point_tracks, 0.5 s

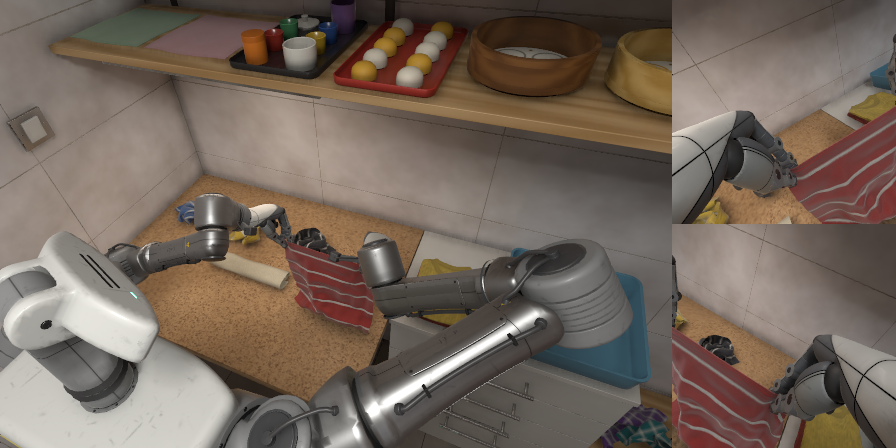R 69 101 997, -14 58 80, 28 -75 59, 0, tips 17 42 136, 28 53 135, 8 54 136, -11 46 60. L -134 45 1069, 32 70 64, -50 70 -51, 0, tips 18 -45 135, 27 -56 136, 5 -51 135, -11 -46 60. Base. Camera 1806, -5 -72 -69
0: (374.4, 237.5, 0.900)
1: (362.4, 267.9, 0.991)
2: (364.4, 261.2, 1.002)
3: (0.017, 0.042, 0.136)
4: (0.028, 0.053, 0.135)
5: (0.008, 0.054, 0.136)
6: (-0.011, 0.046, 0.060)
10: (263.7, 206.8, 0.993)
11: (281.4, 243.0, 1.064)
12: (285.7, 237.5, 1.074)
13: (0.018, -0.045, 0.135)
14: (0.027, -0.056, 0.136)
15: (0.005, -0.051, 0.135)
16: (-0.011, -0.046, 0.060)
base: (0.000, 0.000, 0.000)

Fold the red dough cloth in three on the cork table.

0: (383.0, 228.0, 0.962)
1: (369.7, 261.3, 1.043)
2: (371.5, 255.5, 1.057)
3: (0.020, 0.067, 0.127)
4: (0.023, 0.042, 0.132)
5: (0.006, 0.044, 0.131)
6: (-0.011, 0.045, 0.061)
10: (278.5, 200.1, 1.054)
11: (291.5, 237.9, 1.117)
12: (295.7, 233.2, 1.129)
13: (0.020, -0.065, 0.127)
14: (0.023, -0.043, 0.131)
15: (0.005, -0.043, 0.131)
16: (-0.011, -0.045, 0.061)
